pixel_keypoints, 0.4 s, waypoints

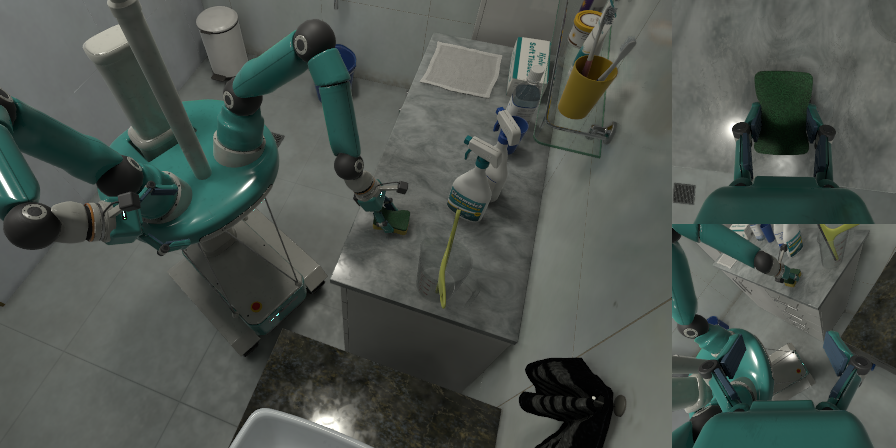R -288 -14 816, 73 -7 68, 29 93 -22, 96. L 151 -13 1208, 51 56 65, -26 83 -50, 52. Camera 1044, -4 -53 -85

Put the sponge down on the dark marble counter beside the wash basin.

R278495500 L530473482547526484552497481
